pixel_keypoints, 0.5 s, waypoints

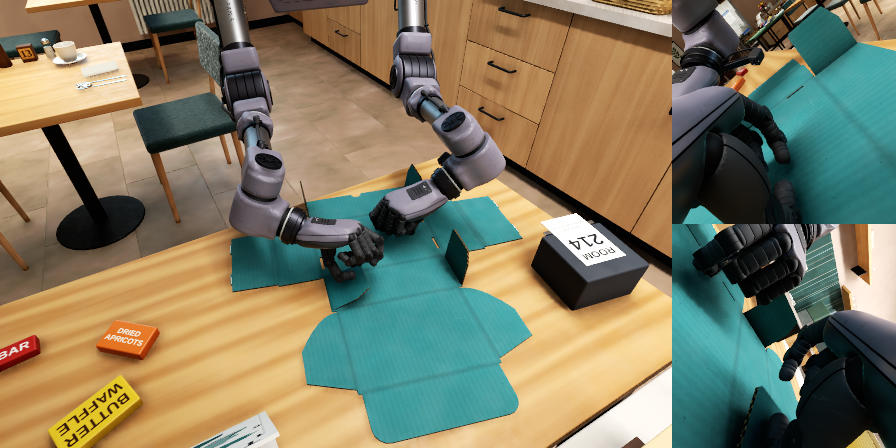R 52 86 715, 51 84 18, 86 -48 -20, 17, tips 15 24 109, 23 68 110, 5 43 75, -11 40 66, -27 37 60. L 110 20 825, -24 78 58, 95 5 32, 6, tips 15 -31 106, 22 -61 109, 5 -44 74, -11 -40 66, -27 -38 60. Base. Camera 567, -4 -75 -66

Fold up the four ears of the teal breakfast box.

R495466480521560484537548486t500500499i500500500m500500499r500500500l500500500 L574446517559518517545517514t500507502i500500500m500500500r500500500l500500500 B500500500
